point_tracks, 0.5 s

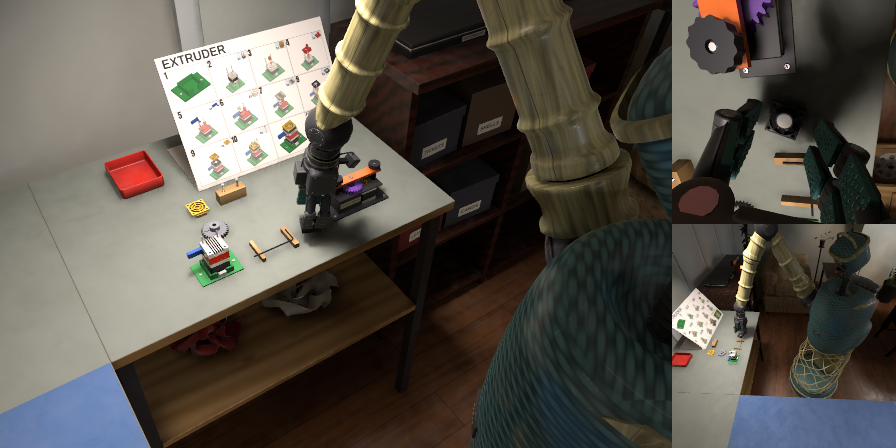R -51 -30 1258, -16 63 76, 18 77 -61, 55. Base. Camera 895, 2 -73 -68
0: (319.1, 168.6, 1.167)
1: (308.0, 195.3, 1.281)
2: (313.8, 222.5, 1.235)
base: (0.000, 0.000, 0.000)

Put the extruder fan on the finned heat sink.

0: (311.1, 174.2, 1.200)
1: (307.4, 206.1, 1.310)
2: (313.1, 229.9, 1.257)
